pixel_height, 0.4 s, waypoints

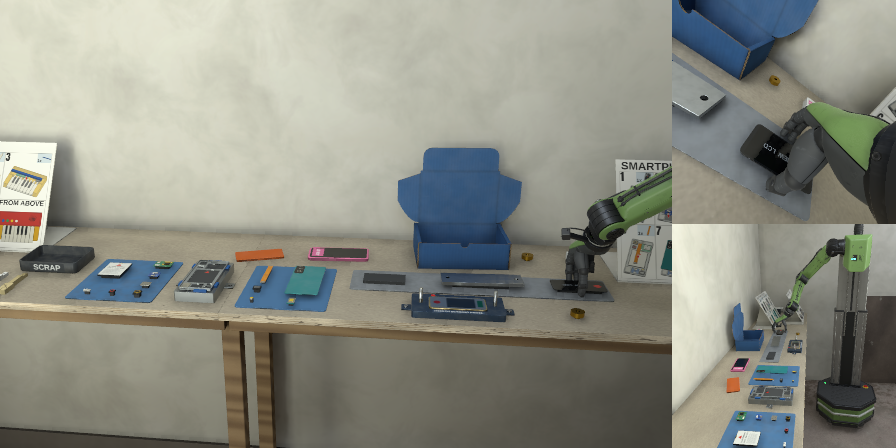R 561 658 1435, 0 100 0, 10 0 100, 68, tips 15 5 124, 24 88 125, 6 88 125, -10 40 66. Base. Camera 675, 0 34 94, 100 0 0

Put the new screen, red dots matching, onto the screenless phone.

R578283016501500501489t500506500i500495500m500495500r500500500 B500500500
